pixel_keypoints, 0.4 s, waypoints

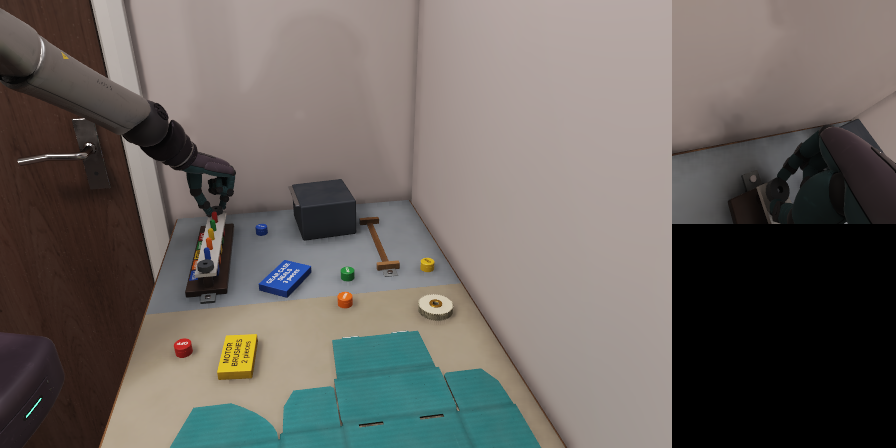R -243 -35 1026, 5 87 48, 66 -39 64, 9, tips 11 30 124, 15 63 125, 7 45 62, -10 43 56, -22 41 51. Base. Camera 483, -3 -89 -45

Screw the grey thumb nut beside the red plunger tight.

R369389500375475503383469496t513530487i506471487m500500500r500500500l500500500 B500500500
